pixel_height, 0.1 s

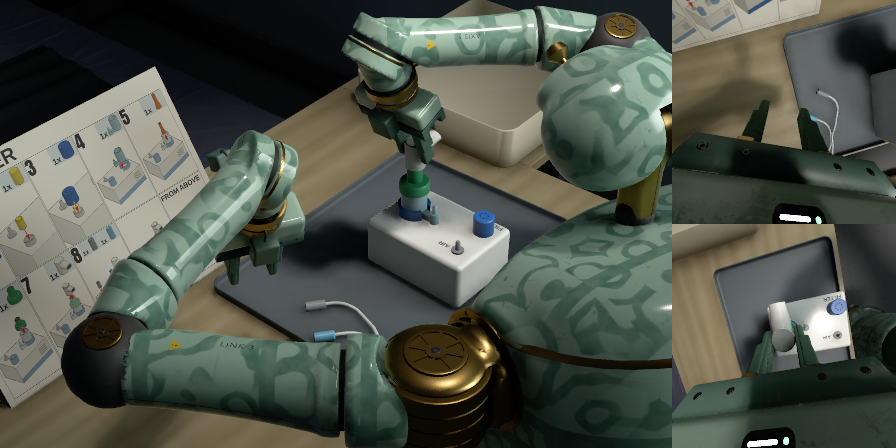R 88 860 1296, 25 92 29, 74 0 -67, 28. L -129 908 1100, -12 94 31, 93 0 36, 40. Base. Camera 1053, -2 61 79, 100 2 0

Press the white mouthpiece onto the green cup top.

R414151187500500500473 L251268145 B500500500
